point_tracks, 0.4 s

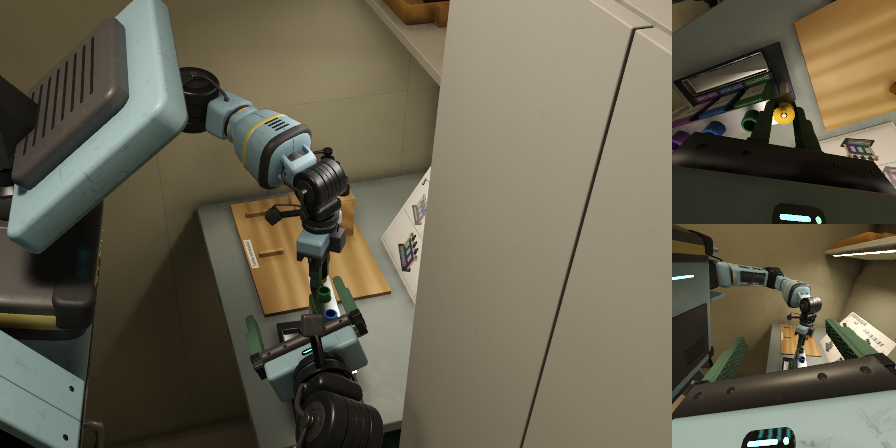R -50 105 969, -26 -53 81, 91 -41 2, 110. L -31 97 1429, -2 80 60, 33 -56 76, 27. Base. Camera 1081, 2 -80 -60
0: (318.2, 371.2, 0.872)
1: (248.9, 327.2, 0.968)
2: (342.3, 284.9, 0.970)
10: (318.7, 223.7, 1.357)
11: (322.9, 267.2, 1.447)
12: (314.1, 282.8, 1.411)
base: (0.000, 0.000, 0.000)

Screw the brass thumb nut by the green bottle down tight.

0: (318.3, 371.2, 0.872)
1: (249.0, 327.2, 0.968)
2: (342.4, 284.9, 0.970)
10: (318.4, 224.5, 1.356)
11: (320.8, 272.1, 1.437)
12: (316.1, 278.6, 1.422)
